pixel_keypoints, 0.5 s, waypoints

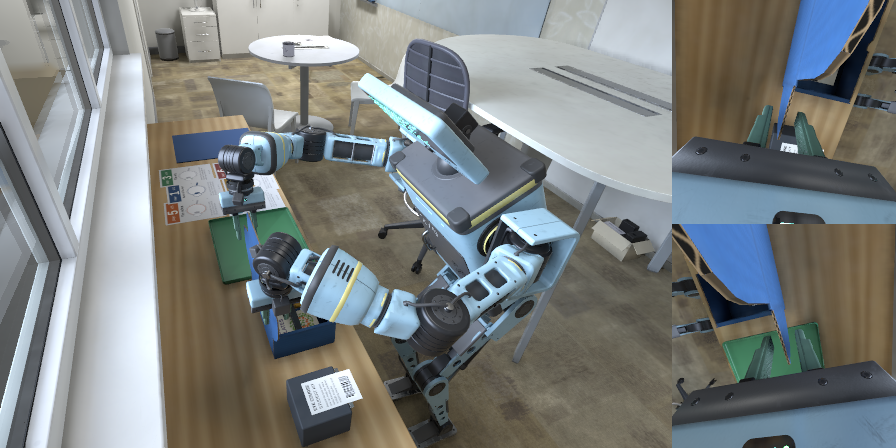R -243 26 1147, 3 91 42, -93 18 -31, 31. L -130 199 912, -12 66 74, 93 -18 32, 32. Base. Camera 899, 5 -81 -59

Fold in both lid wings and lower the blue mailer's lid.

R405451500415511496407513504 L440589500444633495435636506 B500500500
